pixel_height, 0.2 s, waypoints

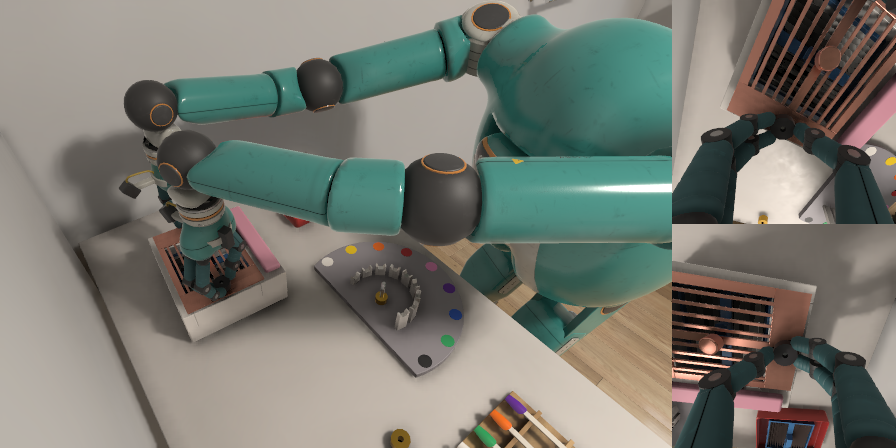R -261 531 550, 0 100 0, -70 0 71, 18, tips 0 -18 146, 12 15 146, -12 17 147. L -173 531 417, 0 100 0, 50 0 86, 18, tips 0 19 145, 12 -17 147, -12 -16 146. Base. Camera 629, 1 69 72, 100 -2 0

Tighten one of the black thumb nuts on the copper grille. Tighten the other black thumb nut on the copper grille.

R187221099501555500485t500514494i500490496m500487495 L220279099500554500485t500486495i500512496m500509497
